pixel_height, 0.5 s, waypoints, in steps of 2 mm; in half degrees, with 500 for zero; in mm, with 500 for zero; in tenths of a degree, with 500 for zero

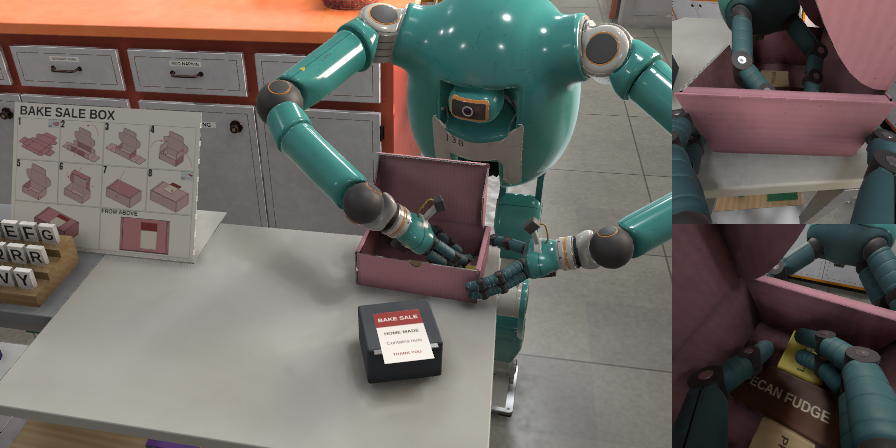R 195 798 1077, 76 63 16, 18 4 -98, 20, tips 0 -19 146, 12 18 147, -12 18 146. L 230 806 1054, -90 34 29, 31 0 95, 126, tips 0 81 141, 12 -81 142, -12 -79 143. Base. Camera 1600, -3 55 83, 100 5 0

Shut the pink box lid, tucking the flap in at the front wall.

R446253400500500500501t500500500i500500500m500500501 L478264397500500500500t500486505i500506503m500517506 B500500500
